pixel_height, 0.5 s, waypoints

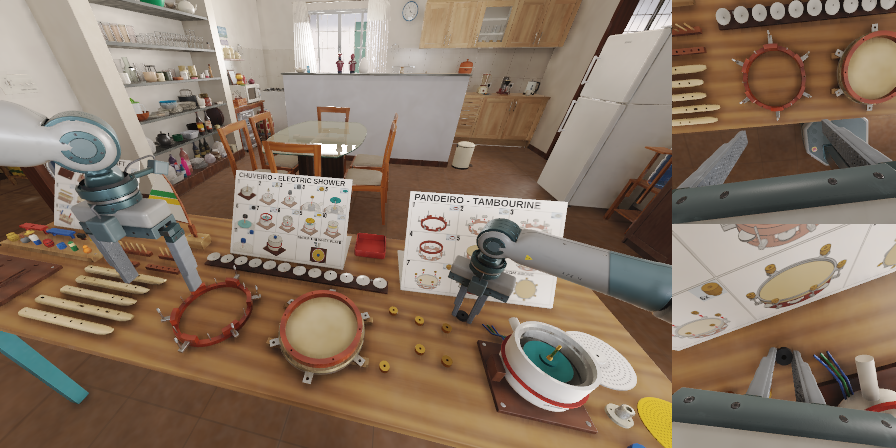R 346 568 413, 0 100 0, 79 0 -61, 27. L -338 346 331, 0 100 0, 99 0 -15, 128. Base. Camera 582, 0 55 83, 100 0 0

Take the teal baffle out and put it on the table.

R464310027500500500511 L160278237500500500500 B500500500
